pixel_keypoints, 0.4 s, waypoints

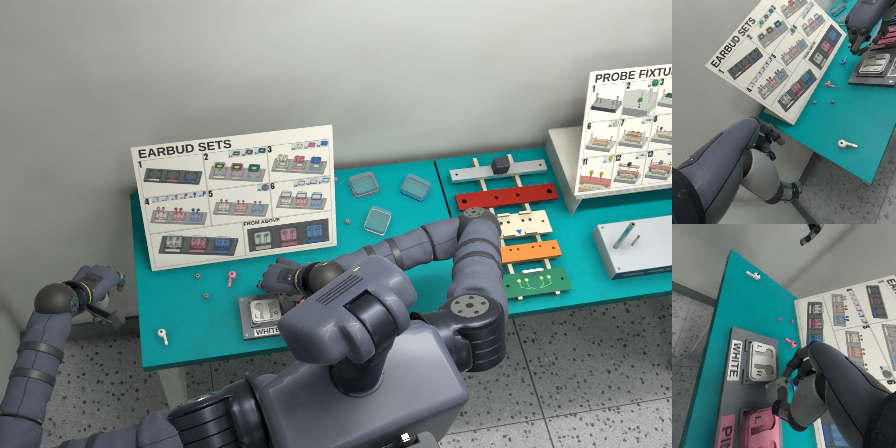R -118 154 1785, 0 35 94, -94 -33 12, 5, tips 17 31 106, 18 60 108, 6 43 70, -10 41 63, -21 40 56. L -451 158 1652, -7 50 86, -33 80 -50, 40, tips 15 -9 124, 15 -85 125, 6 -43 74, -10 -40 66, -21 -39 60. Base. Camera 1659, 7 -51 -86

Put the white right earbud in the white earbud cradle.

R428591495439616495432609496t500501499i500498499m500500500r500500500l501500501 L265576500268637499284595501t500500500i500501500m500500500r500500500l500500500
